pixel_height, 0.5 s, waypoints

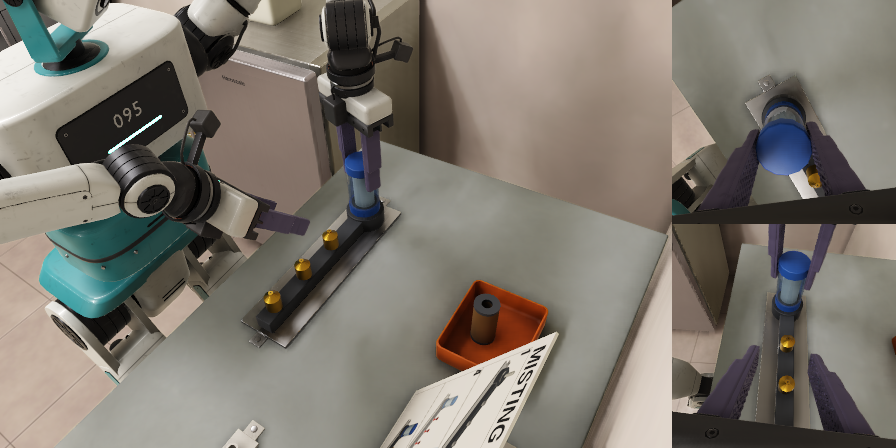R -134 541 573, 43 74 51, 76 0 -65, 56. L -19 584 710, 1 100 0, 56 0 -83, 51. Base. Camera 695, -7 70 71, 99 10 0

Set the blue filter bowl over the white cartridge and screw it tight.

R282216154 L360172111501598501490
